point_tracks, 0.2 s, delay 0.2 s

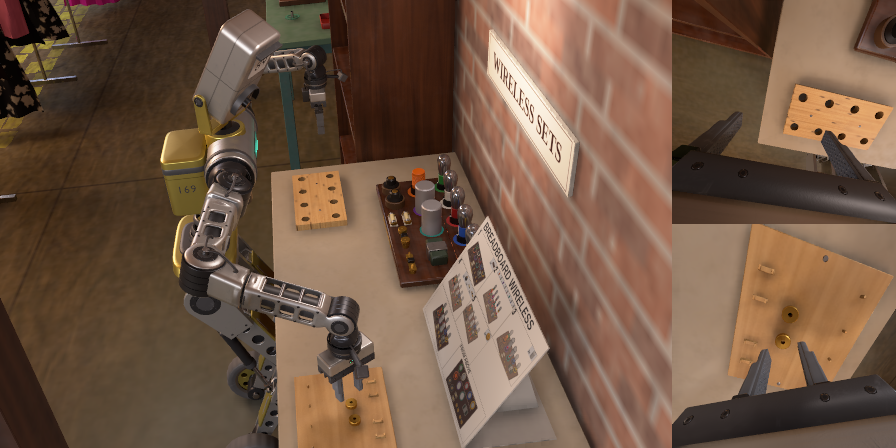R 27 348 1508, 7 81 58, -81 38 -44, 38. L -50 -319 2230, 7 81 58, 9 57 -82, 110. Base. Camera 1216, -7 -81 -58
0: (344.3, 347.7, 1.439)
1: (359.0, 381.8, 1.521)
2: (336.8, 395.2, 1.495)
10: (315.3, 84.8, 2.160)
11: (320.3, 130.1, 2.176)
12: (317.4, 111.1, 2.283)
base: (0.000, 0.000, 0.000)

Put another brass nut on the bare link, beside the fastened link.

0: (346.4, 359.0, 1.456)
1: (361.0, 391.9, 1.538)
2: (339.0, 405.3, 1.513)
10: (315.3, 84.8, 2.160)
11: (320.3, 130.1, 2.176)
12: (317.4, 111.2, 2.282)
